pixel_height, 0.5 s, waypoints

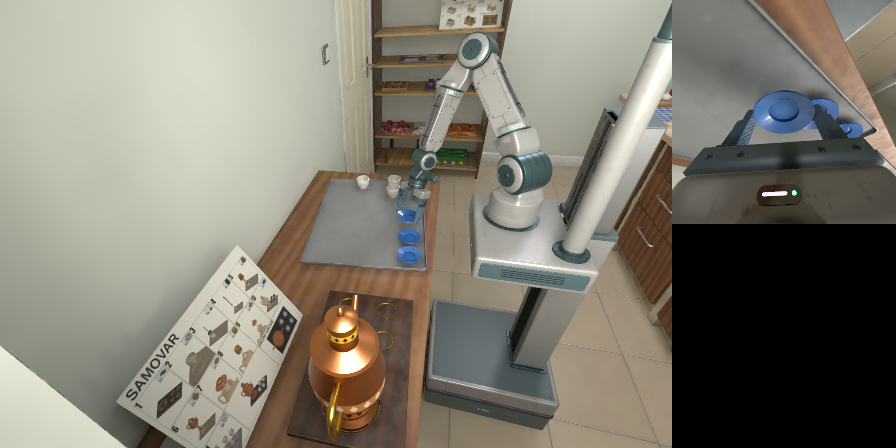R 210 767 1023, -24 95 -17, 58 0 -82, 81. Camera 827, -5 61 79, 100 8 0

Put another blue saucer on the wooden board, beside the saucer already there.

R389242074500501500490
